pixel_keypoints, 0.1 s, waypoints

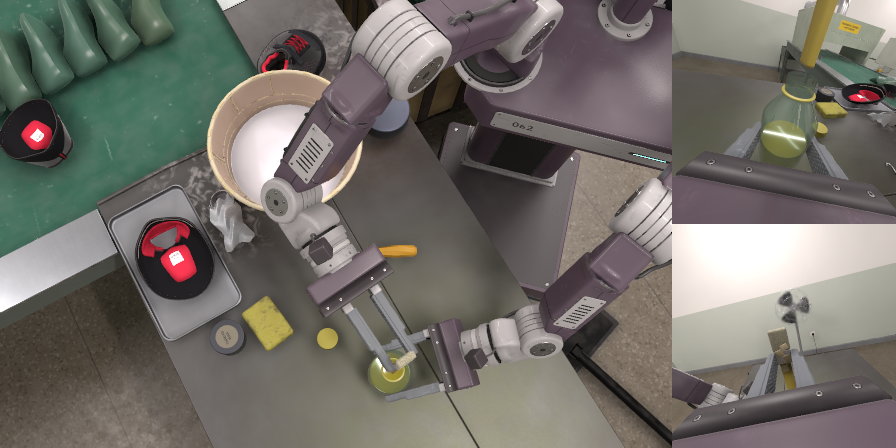R 84 177 879, 55 83 -6, -83 54 -15, 25. L 89 256 1111, -87 33 35, -24 -93 27, 70. Camera 1192, -1 -28 -96

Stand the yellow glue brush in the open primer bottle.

R510587526565688524553700528 L616694500545686499557756501
